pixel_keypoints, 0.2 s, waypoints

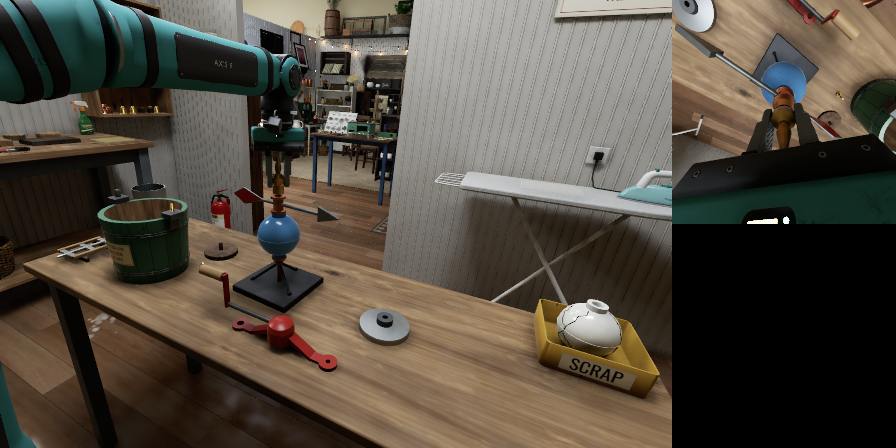R -135 -99 752, -6 93 36, -95 7 -32, 28. Camera 471, 5 -93 -36

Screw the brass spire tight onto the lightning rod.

R441356498446437485437435511
